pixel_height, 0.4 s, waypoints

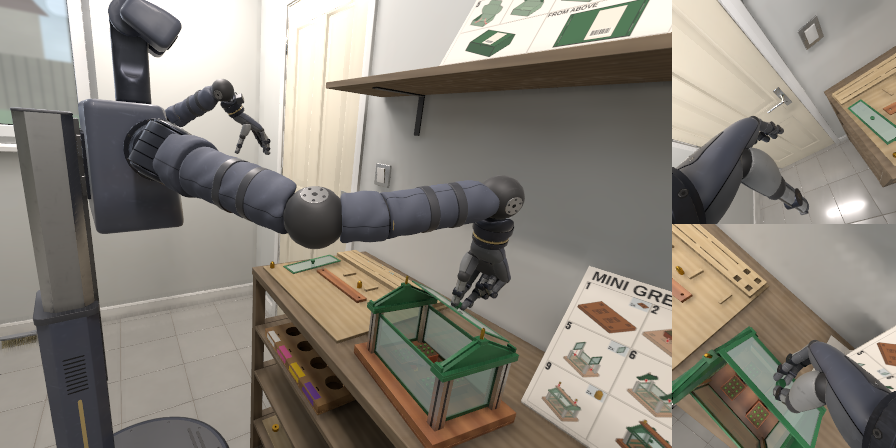R 267 301 604, -39 91 -15, 68 40 61, 5, tips 15 36 124, 24 55 125, 6 58 125, -10 43 56, -22 42 50. L -297 96 1269, 0 100 0, -79 0 -61, 96, tips 15 12 123, 21 -106 124, 4 -106 125, -13 -107 122, -28 -104 102. Base. Camera 484, 2 26 96, 100 -8 0

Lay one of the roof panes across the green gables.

R457304174500500500495t500512496i498492497m500495498r500500500l501500500 L252150388 B500500500
